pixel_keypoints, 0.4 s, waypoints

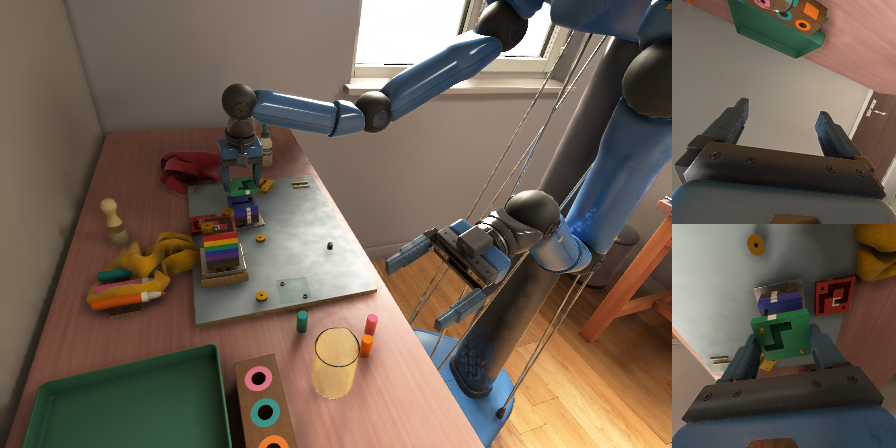R -243 -106 951, -16 70 69, -91 17 -38, 67. L 111 92 506, -84 48 -26, 53 63 -56, 94. Base. Camera 626, 9 -81 -59

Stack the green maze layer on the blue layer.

R405390514421444510391451515 L644534500 B500500500
